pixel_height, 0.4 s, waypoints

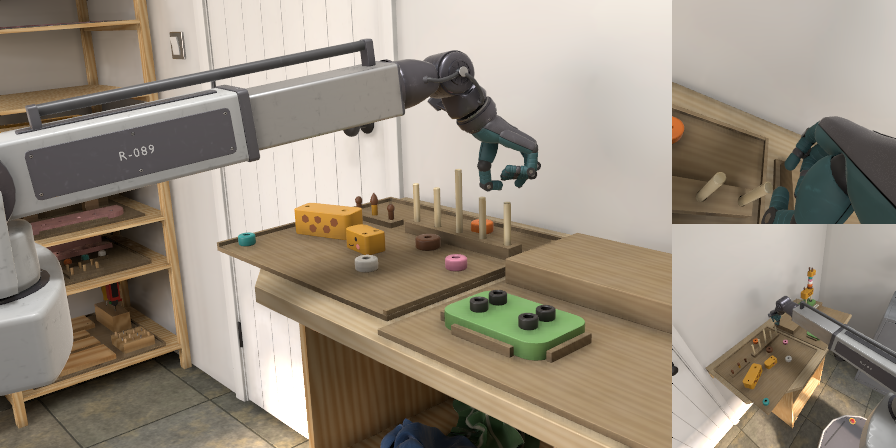R 265 324 1262, 0 100 0, 97 0 24, 7, tips 17 30 104, 18 67 105, 6 36 87, -9 31 78, -18 32 70. Base. Camera 447, -2 27 96, 100 6 0

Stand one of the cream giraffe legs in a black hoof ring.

R507213085500500499501t500499500i499500500m500501500r500500500l500500500 B500500500
